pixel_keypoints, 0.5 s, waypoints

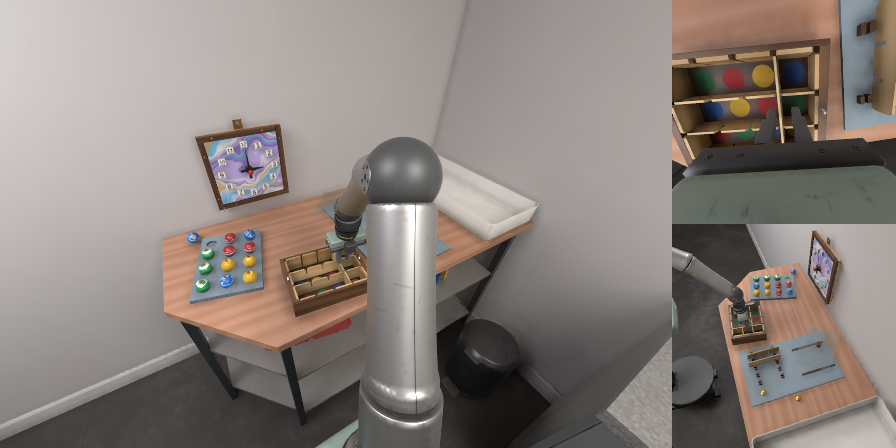R 23 111 853, -5 70 71, 93 -23 29, 22. Camera 704, 0 -78 -62

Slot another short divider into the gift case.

R552469614543513592553507594
